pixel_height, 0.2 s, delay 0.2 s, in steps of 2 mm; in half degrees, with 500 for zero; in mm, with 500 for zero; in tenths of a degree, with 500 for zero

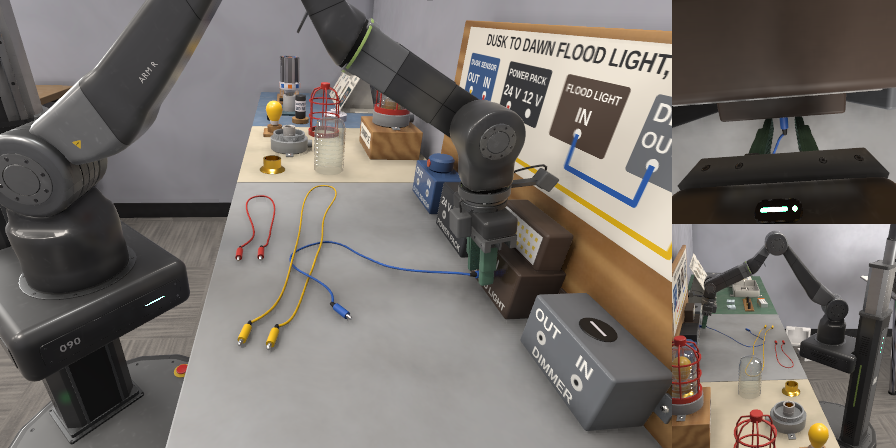R 250 349 508, 20 98 2, 13 -1 -99, 30. Base. Camera 1178, 2 48 88, 100 -5 0

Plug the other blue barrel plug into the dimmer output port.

R479265419500500500500 B500500500
